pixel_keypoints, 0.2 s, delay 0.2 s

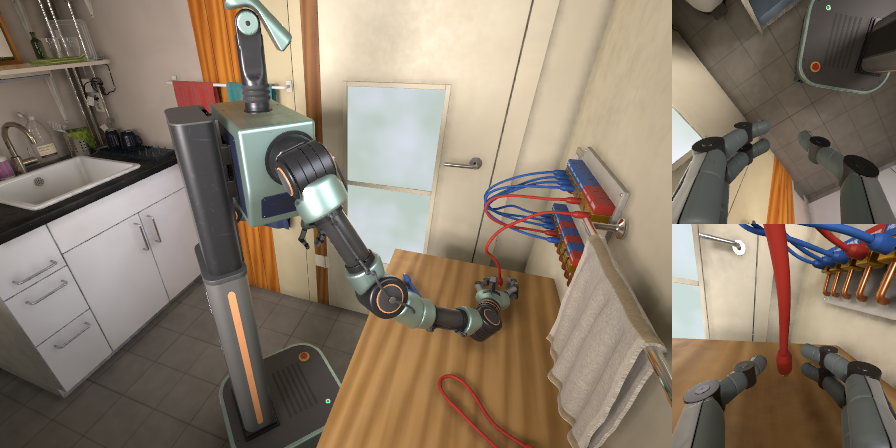R 511 181 1058, 55 -34 76, 82 8 -56, 37, tips 0 -27 145, 12 26 146, -12 26 147. L -99 85 1424, 2 86 51, -83 29 -47, 29, tips 0 24 146, 12 -23 147, -12 -23 146. Base. Camera 1523, -2 -86 -51

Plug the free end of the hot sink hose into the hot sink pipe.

R653613501653582499669586504t500502500i500498500m500497500 L474492500472530502480527498t500500500i500500500m500500500 B500500500
